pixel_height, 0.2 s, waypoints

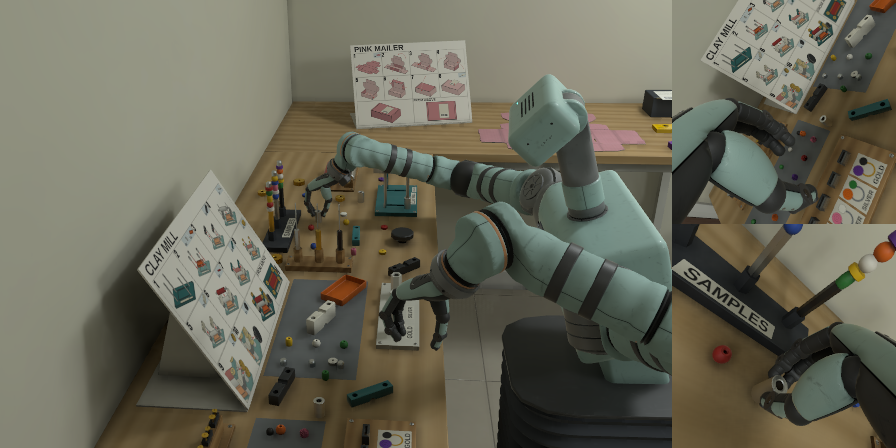R -61 756 1665, 0 100 0, -93 0 36, 11, tips 13 29 104, 20 53 105, 5 52 105. L 97 555 808, 0 100 0, 86 0 -51, 40, tips 13 -13 105, 20 -65 106, 5 -66 105. Base. Camera 783, -1 43 90, 100 2 0

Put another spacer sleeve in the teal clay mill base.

R318211028500500500489t501511496i499494498m500493497 L416336227500500500501t500501500i500500500m500500500 B500500500
